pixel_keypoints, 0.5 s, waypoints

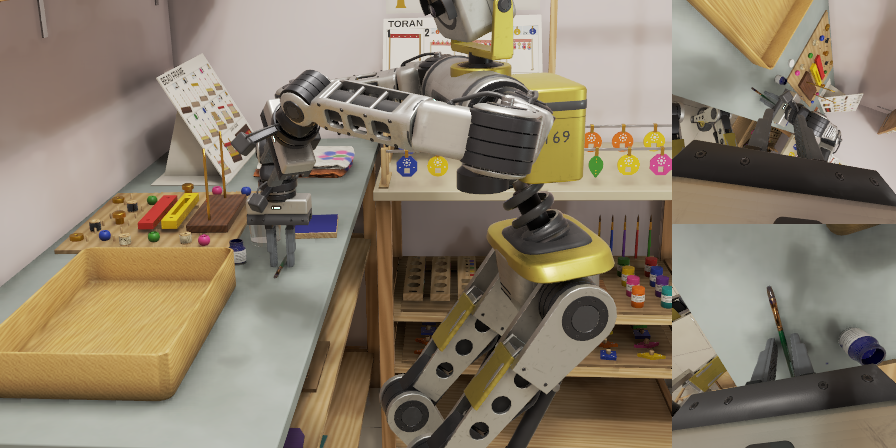R -98 65 1692, 4 95 31, -99 -1 14, 20. L -99 -86 1441, -29 41 86, -28 -90 33, 30. Base. Camera 591, -4 -95 -31

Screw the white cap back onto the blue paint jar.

R442446497 L455362509431400507439441506 B500500500
